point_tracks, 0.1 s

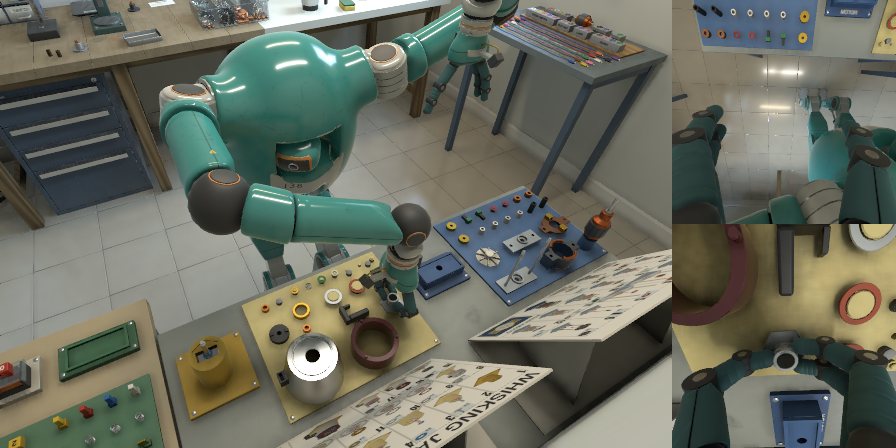R 118 163 815, -1 69 72, -47 -64 61, 16, tips 0 -17 129, 12 16 130, -12 16 130. L 268 -277 872, -1 69 73, -89 32 -32, 126, tips 0 75 145, 12 -74 147, -12 -74 147. Base. Camera 709, 1 -69 -72
0: (399.0, 266.1, 0.729)
1: (396.3, 307.9, 0.804)
2: (386.7, 294.9, 0.826)
3: (0.000, -0.017, 0.129)
4: (0.012, 0.016, 0.130)
5: (-0.012, 0.016, 0.130)
10: (469.2, 43.8, 0.784)
11: (428.5, 106.1, 0.848)
12: (480.3, 91.7, 0.895)
13: (0.000, 0.075, 0.145)
14: (0.012, -0.074, 0.147)
15: (-0.012, -0.074, 0.147)
base: (0.000, 0.000, 0.000)

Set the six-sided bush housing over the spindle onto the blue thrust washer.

0: (399.3, 263.8, 0.723)
1: (394.5, 303.4, 0.803)
2: (388.9, 295.7, 0.816)
3: (0.000, -0.013, 0.126)
4: (0.012, 0.011, 0.128)
5: (-0.012, 0.011, 0.128)
